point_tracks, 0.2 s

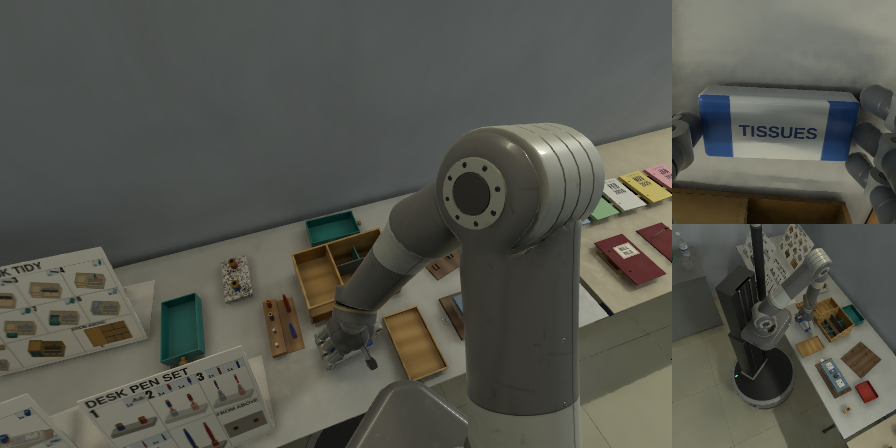R 36 327 806, -1 60 80, -91 32 -26, 116, tips 0 -74 176, 30 65 178, 0 65 178, -30 64 178. Base. Head 38 53. Camera 875, 0 -60 -80
0: (350.6, 328.3, 0.710)
1: (370.1, 332.0, 0.823)
2: (325.4, 353.1, 0.788)
3: (0.000, -0.074, 0.176)
4: (0.030, 0.065, 0.178)
5: (0.000, 0.065, 0.178)
6: (-0.030, 0.064, 0.178)
base: (0.000, 0.000, 0.000)
head: (0.662, 0.926)

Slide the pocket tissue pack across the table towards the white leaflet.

0: (344.5, 333.8, 0.693)
1: (361.8, 335.9, 0.807)
2: (323.1, 359.7, 0.769)
3: (0.000, -0.066, 0.177)
4: (0.030, 0.060, 0.178)
5: (0.000, 0.061, 0.178)
6: (-0.030, 0.060, 0.178)
head: (0.664, 0.926)
